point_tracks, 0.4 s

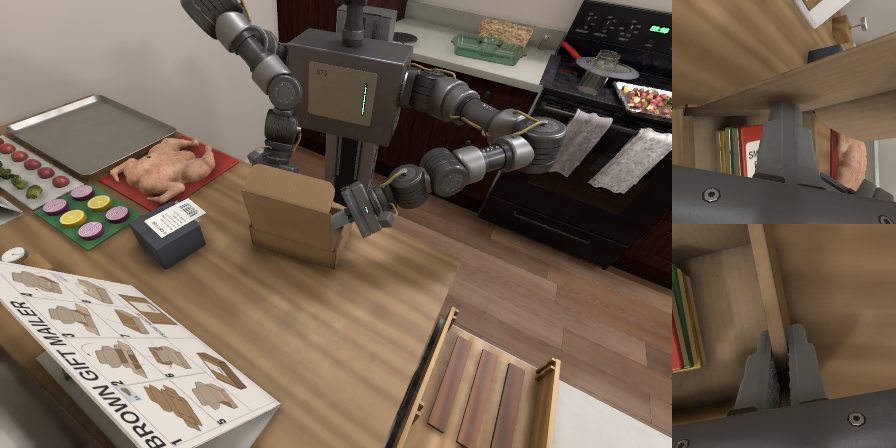R -173 -43 864, -20 93 31, -95 -26 17, 9. L -32 9 726, -90 42 9, -43 -86 -27, 0. Base. Camera 642, 6 -70 -71
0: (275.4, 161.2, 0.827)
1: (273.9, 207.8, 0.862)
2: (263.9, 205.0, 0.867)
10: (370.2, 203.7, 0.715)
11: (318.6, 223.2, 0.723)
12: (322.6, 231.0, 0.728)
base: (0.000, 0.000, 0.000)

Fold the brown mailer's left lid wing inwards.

0: (275.4, 161.1, 0.828)
1: (277.8, 208.7, 0.860)
2: (260.4, 204.0, 0.869)
10: (387.6, 192.7, 0.749)
11: (338.1, 211.2, 0.760)
12: (341.8, 218.7, 0.766)
